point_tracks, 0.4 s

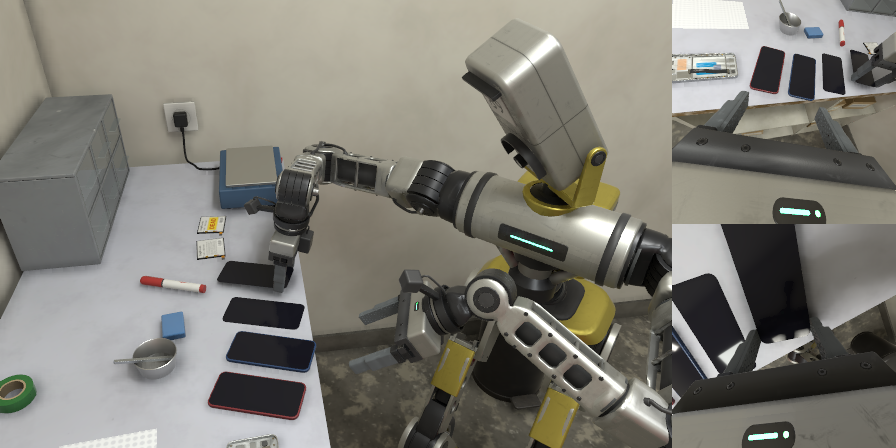R -105 101 1133, -15 80 59, 20 -56 81, 69. L 43 177 852, -81 39 44, 18 -55 82, 92. Camera 741, 0 -83 -56
0: (289.2, 225.7, 1.063)
1: (277.1, 286.9, 1.098)
2: (289.1, 259.4, 1.169)
10: (432.6, 313.9, 0.799)
11: (367.7, 314.0, 0.898)
12: (357.7, 367.0, 0.807)

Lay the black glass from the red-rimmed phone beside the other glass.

0: (289.4, 228.2, 1.066)
1: (276.1, 291.6, 1.094)
2: (290.1, 259.4, 1.178)
10: (432.6, 313.7, 0.800)
11: (367.7, 313.9, 0.898)
12: (357.8, 366.8, 0.807)
